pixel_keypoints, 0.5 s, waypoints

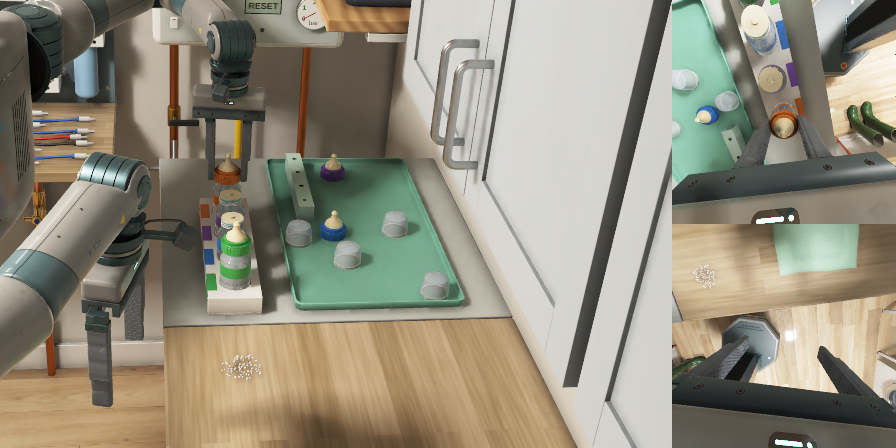R -279 178 1375, -8 86 51, -12 50 -86, 128. L -201 -95 1982, -8 86 50, -100 -5 -6, 49. Base. Camera 1052, 8 -86 -51

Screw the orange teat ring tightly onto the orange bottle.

R282589500 L393336500385414512398434488 B500500500
